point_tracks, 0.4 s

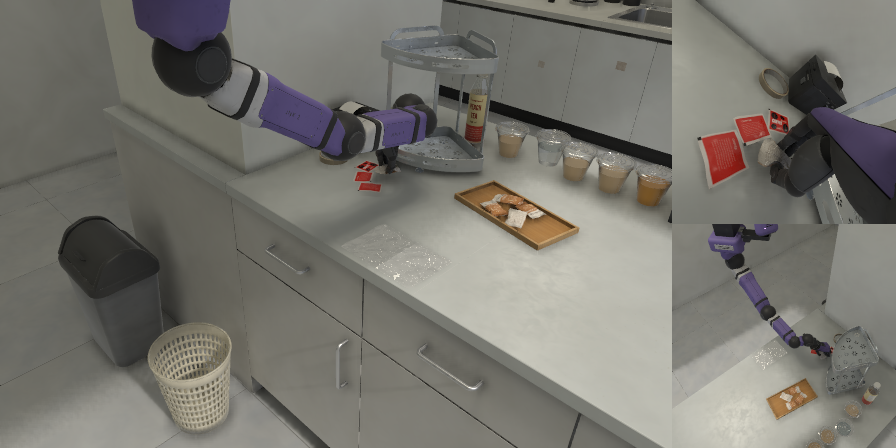R 137 -156 1590, 11 82 57, -39 -49 78, 21, tips 15 30 121, 21 65 123, 4 66 123, -12 74 120, -28 75 108. Base. Camera 1609, 0 -84 -54
0: (382.6, 125.3, 1.522)
1: (388.8, 168.6, 1.574)
2: (381.9, 162.4, 1.606)
3: (0.015, 0.030, 0.121)
4: (0.021, 0.065, 0.123)
5: (0.004, 0.066, 0.123)
6: (-0.012, 0.074, 0.120)
7: (-0.028, 0.075, 0.108)
base: (0.000, 0.000, 0.000)

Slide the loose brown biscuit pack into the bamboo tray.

0: (383.0, 119.0, 1.513)
1: (389.0, 162.7, 1.565)
2: (382.3, 156.8, 1.596)
3: (0.015, 0.031, 0.121)
6: (-0.012, 0.073, 0.120)
7: (-0.027, 0.075, 0.108)
